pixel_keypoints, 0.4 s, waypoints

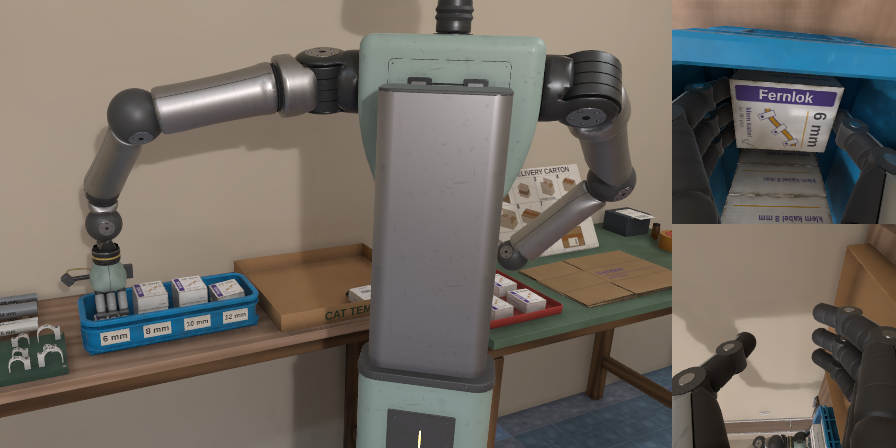R 212 2 1707, -68 -23 70, -2 95 30, 49, tips 0 -34 145, 23 33 146, 0 33 147, -23 33 147. L -515 221 1421, -4 95 31, -43 -29 85, 82, tips 0 51 145, 23 -49 147, 0 -49 146, -23 -49 147. Base. Camera 1488, 2 -95 -30

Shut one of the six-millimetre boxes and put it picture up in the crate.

R610516500576480499575520501t500500500i500500500m500500500r500499500 L272570500273627502279658498t500502500i500498500m500498500r500499500 B500500500
